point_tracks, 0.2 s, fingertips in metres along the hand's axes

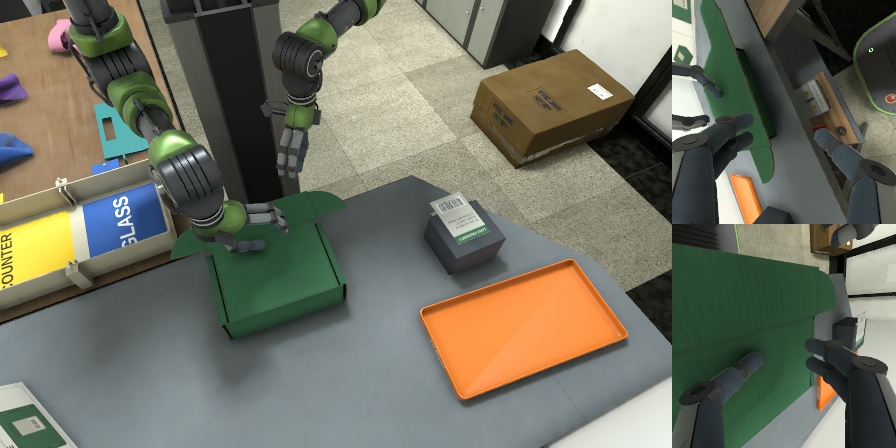R -129 21 825, 60 22 77, 71 -58 -39, 46, tips 0 -32 145, 12 31 146, -12 31 146. L -93 -121 934, -16 94 30, 20 -27 94, 67, tips 0 43 146, 12 -41 147, -12 -41 147. Base. Camera 821, 0 -55 -84
0: (217.3, 219.6, 0.733)
1: (256.9, 243.6, 0.838)
2: (279.3, 223.9, 0.813)
3 thumb: (0.000, -0.032, 0.145)
4 index: (0.012, 0.031, 0.146)
5 middle: (-0.012, 0.031, 0.146)
10: (300.2, 111.4, 0.898)
11: (298.1, 164.8, 0.975)
12: (286.3, 170.5, 0.893)
13 thumb: (0.000, 0.043, 0.146)
14 index: (0.012, -0.041, 0.147)
15 middle: (-0.012, -0.041, 0.147)
base: (0.000, 0.000, 0.000)

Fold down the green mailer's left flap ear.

0: (220.5, 228.4, 0.739)
1: (259.1, 251.7, 0.844)
2: (282.0, 231.9, 0.818)
3 thumb: (0.000, -0.034, 0.145)
10: (300.1, 111.4, 0.898)
11: (298.6, 164.4, 0.980)
12: (285.5, 170.9, 0.888)
13 thumb: (0.000, 0.048, 0.146)
14 index: (0.012, -0.046, 0.146)
15 middle: (-0.012, -0.047, 0.147)
